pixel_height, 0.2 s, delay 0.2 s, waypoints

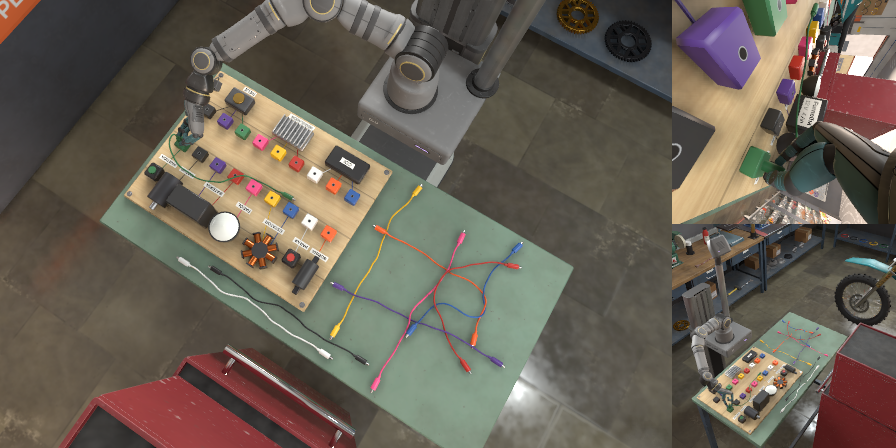R -401 1117 503, -73 63 -26, 35 3 -93, 5, tips 14 26 105, 13 50 106, 5 38 53. Base. Camera 1159, 0 97 24, 100 0 0

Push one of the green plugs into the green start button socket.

R186132065500500500515t499490500i499511500m500500504 B500500500
